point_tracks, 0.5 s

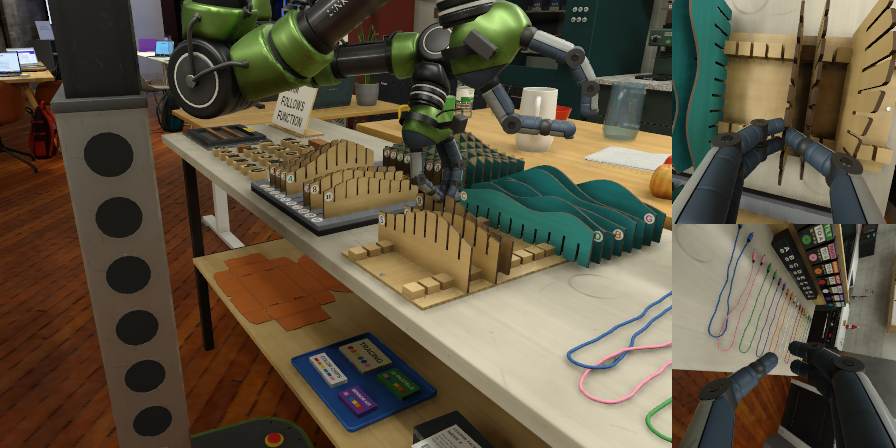R 246 -114 547, 75 66 -9, 53 -67 -51, 12, tips 0 -15 145, 12 14 147, -12 14 147. L 181 -53 901, 28 93 23, -83 35 -43, 0, tips 0 8 144, 12 -7 146, -12 -6 146. Base. Camera 381, -1 -93 -36
0: (482.8, 40.4, 0.558)
1: (560.6, 125.2, 0.555)
2: (584.1, 101.2, 0.539)
3: (0.000, -0.015, 0.145)
4: (0.012, 0.014, 0.147)
5: (-0.012, 0.014, 0.147)
10: (424.4, 123.4, 0.873)
11: (436.7, 194.1, 0.897)
12: (445.5, 190.2, 0.905)
13: (0.000, 0.008, 0.144)
14: (0.012, -0.007, 0.146)
15: (-0.012, -0.006, 0.146)
base: (0.000, 0.000, 0.000)

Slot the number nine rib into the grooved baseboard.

0: (482.5, 40.5, 0.558)
1: (560.2, 125.4, 0.556)
2: (584.1, 100.9, 0.539)
3: (0.000, -0.016, 0.146)
10: (415.3, 71.5, 0.847)
11: (430.5, 144.9, 0.874)
12: (437.7, 141.1, 0.886)
13: (0.000, -0.015, 0.131)
14: (0.012, 0.013, 0.135)
15: (-0.012, 0.014, 0.135)
